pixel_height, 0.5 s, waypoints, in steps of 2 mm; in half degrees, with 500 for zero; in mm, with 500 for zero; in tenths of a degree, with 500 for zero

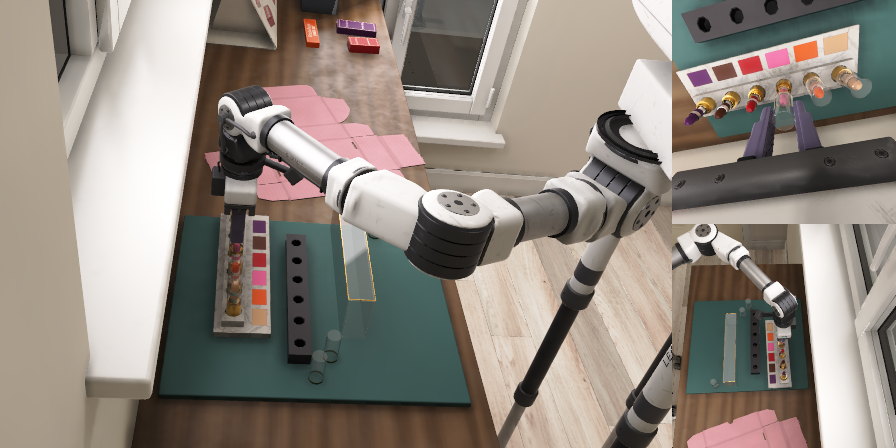R -57 788 925, -1 100 -1, 8 0 -100, 23. Base. Camera 1723, 8 63 77, 99 -13 0

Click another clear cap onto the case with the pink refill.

R236241453500500500477 B500500500
